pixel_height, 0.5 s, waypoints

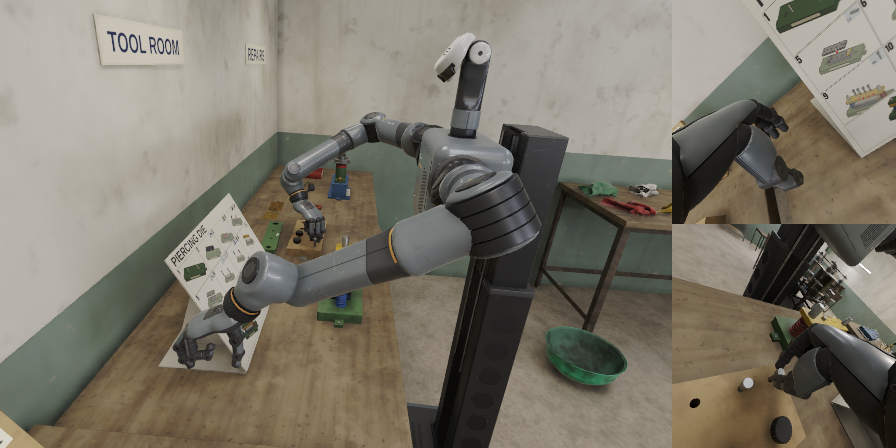R -40 568 1244, 6 100 -7, 66 -9 -74, 0, tips 16 35 123, 25 59 125, 6 44 71, -13 40 63. L -195 520 577, 0 100 0, 100 0 -6, 65, tips 17 -6 123, 27 -87 125, 6 -87 125, -13 -40 66. Base. Camera 633, 2 38 92, 100 -6 0

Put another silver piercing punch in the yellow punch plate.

R318223132500495500500t502511497i499490497m500500494r500501495 L213358113t500500500i500500500m500499499r500500500 B500500500
